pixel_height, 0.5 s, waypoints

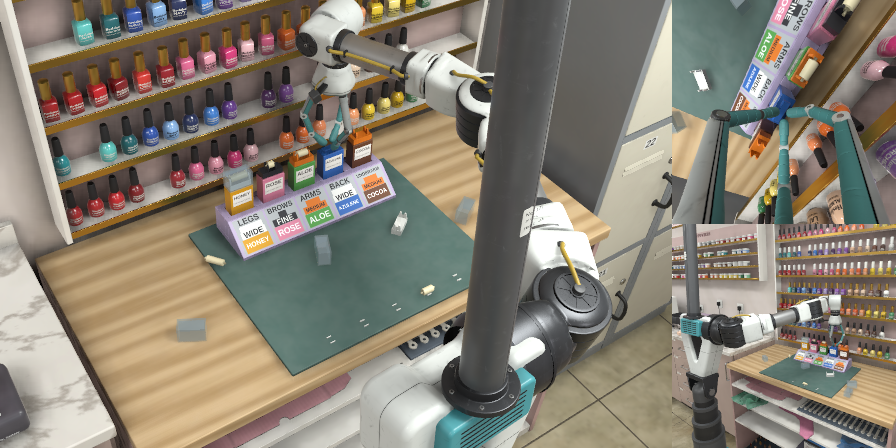R 25 1051 1379, -2 100 4, -55 -5 83, 12, tips 0 -15 198, 10 6 197, -9 5 197. Base. Camera 1192, 2 68 73, 100 -4 0

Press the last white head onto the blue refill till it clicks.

R329141142500500500488t500509499i492495498m508495498 B500500500
